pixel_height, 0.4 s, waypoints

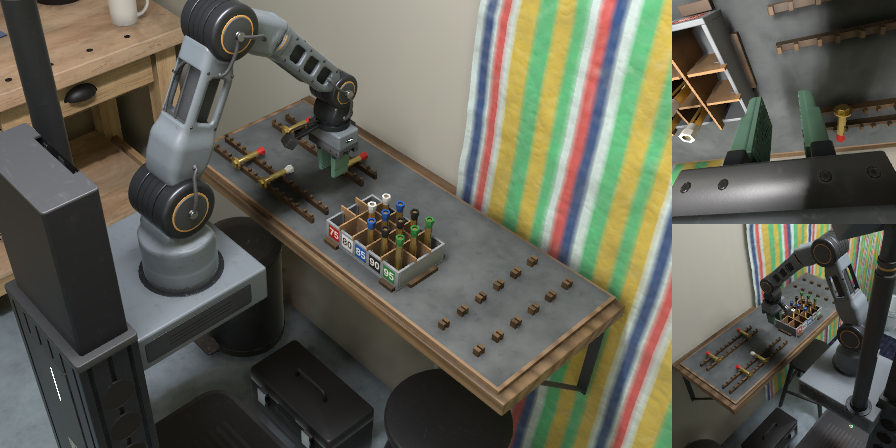R 4 1086 1466, 0 100 -1, -66 1 75, 28. Base. Camera 1216, 1 65 76, 100 -1 0

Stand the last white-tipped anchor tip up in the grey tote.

R287146092501500500500 B500500500
